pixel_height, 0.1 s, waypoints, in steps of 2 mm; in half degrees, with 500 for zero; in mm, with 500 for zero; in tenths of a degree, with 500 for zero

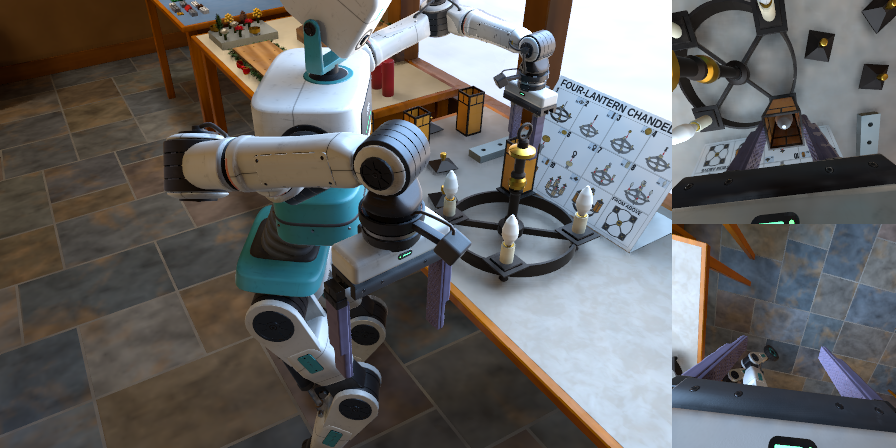R 40 557 519, 0 100 0, -85 0 -53, 128. L 423 747 1314, 0 100 0, -46 0 89, 57. Base. Camera 1701, -3 59 81, 100 5 0

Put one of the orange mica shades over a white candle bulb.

R391339573499499500500 L521149475500499501522 B500500500
